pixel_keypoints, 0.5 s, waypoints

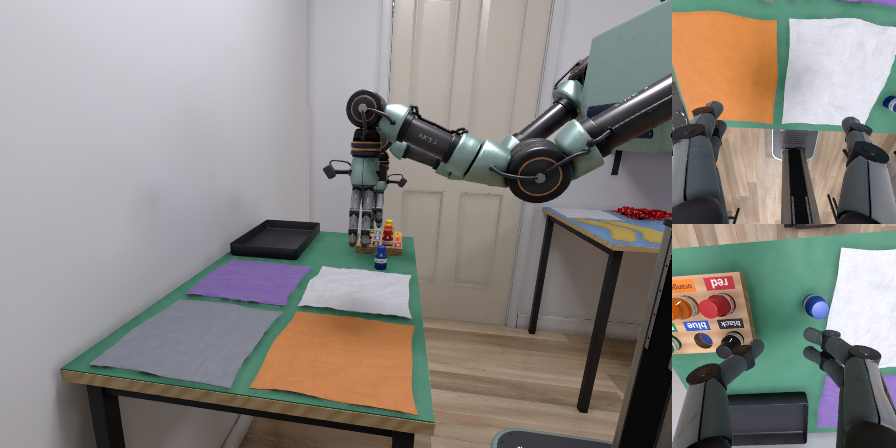R 119 -13 1096, -3 97 25, -18 24 -95, 43, tips 0 -31 145, 12 29 146, -12 29 146. L 56 11 750, -2 97 24, 18 -24 96, 126, tips 0 75 145, 12 -74 147, -12 -74 147. Base. Camera 386, 2 -97 -24

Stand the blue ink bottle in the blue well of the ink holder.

R541432501539488504538497497t500501500i500500500m500501500 L527436508528509507521538508
